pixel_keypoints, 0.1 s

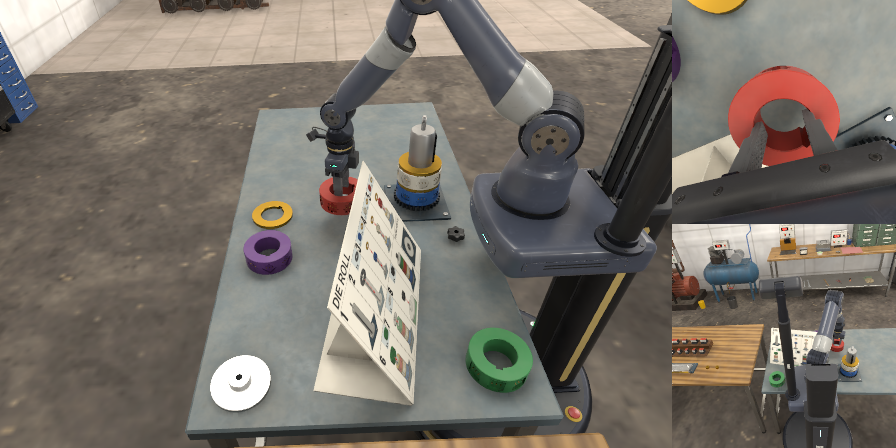R 15 -95 1188, 4 76 65, 30 -63 72, 45. Base. Camera 815, -4 -76 -65

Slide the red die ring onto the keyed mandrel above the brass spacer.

R505369485502443478511416492 B500500500
